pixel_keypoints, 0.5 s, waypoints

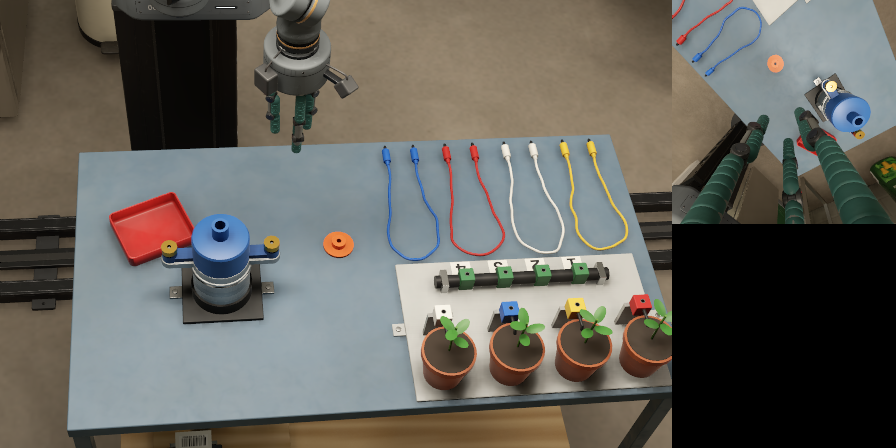R -70 -152 1752, -7 57 82, 21 81 -55, 44. Camera 1634, 7 -58 -81

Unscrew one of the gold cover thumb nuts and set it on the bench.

R441396495452452492428481497
